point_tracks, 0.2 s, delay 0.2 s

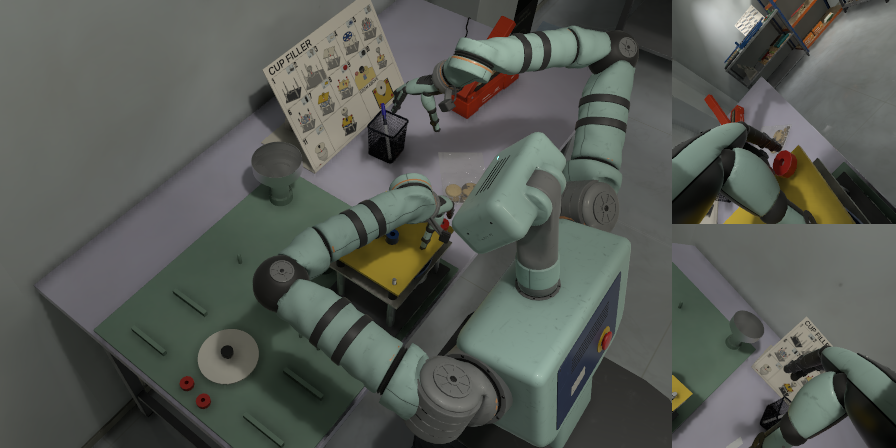R 162 -216 1329, 1 63 78, -78 -47 40, 81, tips 13 -10 103, 18 89 104, 3 90 105. L 207 12 1342, 1 63 78, -62 62 -49, 61, tips 13 11 103, 13 -89 104, 6 -37 62. Base. Camera 1993, -1 -63 -78
0: (420.1, 68.1, 1.236)
1: (435.9, 126.6, 1.309)
2: (394.5, 106.3, 1.349)
3: (0.013, -0.010, 0.103)
4: (0.018, 0.089, 0.104)
5: (0.003, 0.090, 0.105)
10: (442.8, 189.7, 1.249)
11: (425.2, 241.3, 1.322)
12: (446.7, 216.7, 1.362)
13: (0.013, 0.011, 0.103)
14: (0.013, -0.089, 0.104)
15: (0.006, -0.037, 0.062)
base: (0.000, 0.000, 0.000)

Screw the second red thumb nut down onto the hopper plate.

0: (420.1, 68.1, 1.236)
1: (436.0, 126.6, 1.309)
2: (394.6, 106.3, 1.349)
10: (442.7, 198.8, 1.234)
11: (425.0, 250.4, 1.308)
12: (446.6, 225.5, 1.347)
13: (0.013, 0.010, 0.103)
